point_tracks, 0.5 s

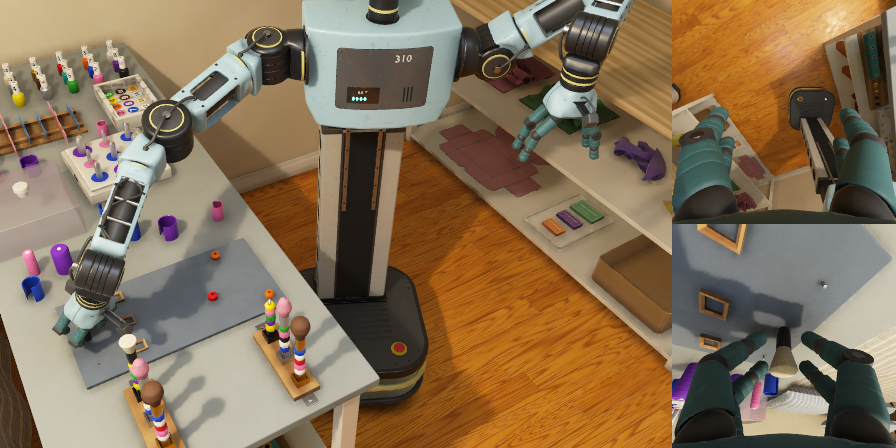R -480 194 1282, -41 51 76, -48 59 -65, 35, tips 19 -25 131, 19 26 131, -19 25 131, -19 -26 131. L 400 -138 1226, -4 73 68, -99 4 -10, 112, tips 19 66 131, 19 -66 131, -19 -66 131, -19 66 131. Base. Camera 1076, 4 -73 -68
0: (90.9, 298.0, 1.191)
1: (93.0, 315.2, 1.300)
2: (72.0, 334.9, 1.264)
3: (0.019, -0.025, 0.131)
4: (0.019, 0.026, 0.131)
5: (-0.019, 0.025, 0.131)
6: (-0.019, -0.026, 0.131)
10: (573.2, 89.7, 1.145)
11: (519.9, 148.0, 1.220)
12: (589.6, 145.8, 1.233)
13: (0.019, 0.066, 0.131)
14: (0.019, -0.066, 0.131)
15: (-0.019, -0.066, 0.131)
16: (-0.019, 0.066, 0.131)
base: (0.000, 0.000, 0.000)

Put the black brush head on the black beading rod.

0: (87.8, 297.5, 1.195)
1: (88.3, 316.4, 1.301)
2: (71.1, 332.5, 1.271)
3: (0.019, -0.020, 0.131)
4: (0.019, 0.021, 0.131)
5: (-0.019, 0.020, 0.131)
6: (-0.019, -0.021, 0.131)
10: (573.2, 89.6, 1.145)
11: (519.9, 148.0, 1.220)
12: (589.6, 145.9, 1.233)
